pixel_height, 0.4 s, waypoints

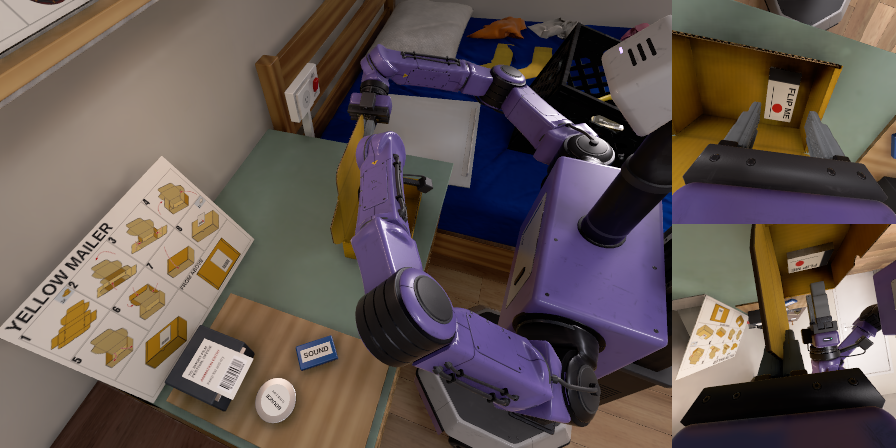R 5 560 642, -27 47 -84, 95 -1 -31, 7. L 39 657 489, 0 100 1, -31 1 -95, 63. Base. Camera 751, -8 80 60, 100 10 0

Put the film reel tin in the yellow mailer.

R361146191500500500493 L369252124499500500500 B500500500
